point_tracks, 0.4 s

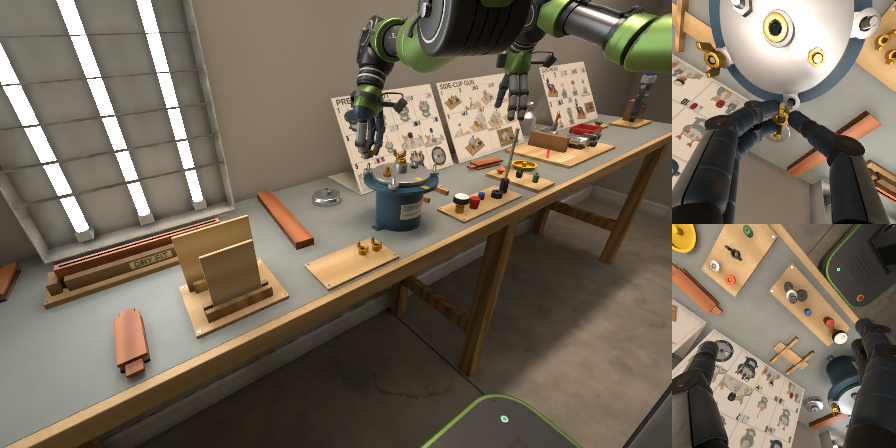R 453 -304 867, 4 87 50, -15 50 -85, 126, tips 0 -80 142, 12 79 144, -12 79 144. L 81 -178 790, 8 78 62, -50 57 -65, 7, tips 0 12 145, 12 -12 146, -12 -12 146. Base. Camera 428, -4 -87 -50
0: (516.4, 57.7, 0.807)
1: (497.8, 103.2, 0.929)
2: (514.4, 114.2, 0.805)
3: (0.000, -0.080, 0.142)
4: (0.012, 0.079, 0.144)
5: (-0.012, 0.079, 0.144)
10: (367.5, 99.0, 0.716)
11: (365.9, 151.8, 0.781)
12: (370.7, 147.0, 0.799)
13: (0.000, 0.012, 0.145)
14: (0.012, -0.012, 0.146)
15: (-0.012, -0.012, 0.146)
base: (0.000, 0.000, 0.000)

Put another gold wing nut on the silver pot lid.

0: (516.6, 57.6, 0.807)
1: (497.9, 103.1, 0.929)
2: (514.4, 114.1, 0.804)
10: (368.0, 101.8, 0.716)
11: (366.5, 153.8, 0.784)
12: (368.9, 150.2, 0.798)
13: (0.000, 0.001, 0.140)
14: (0.012, -0.001, 0.143)
15: (-0.012, -0.003, 0.142)
